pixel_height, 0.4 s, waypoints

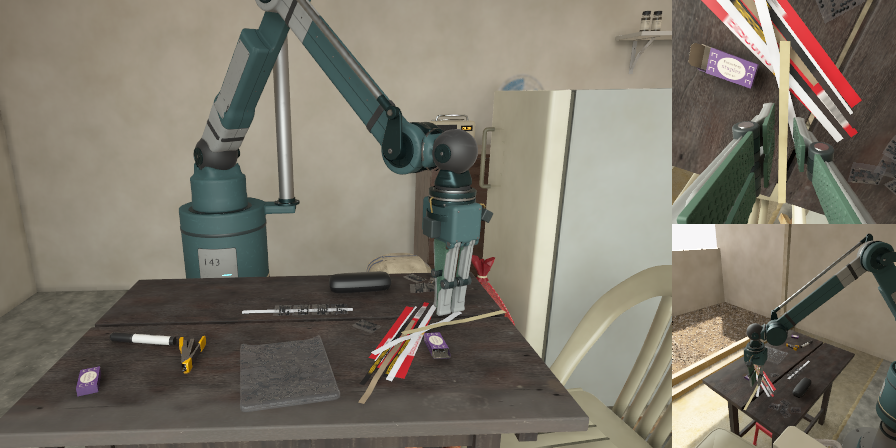R 220 414 896, -1 100 0, -38 -1 92, 22. Camera 474, 0 27 96, 100 2 0

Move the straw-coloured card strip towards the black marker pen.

R447307040500500499500
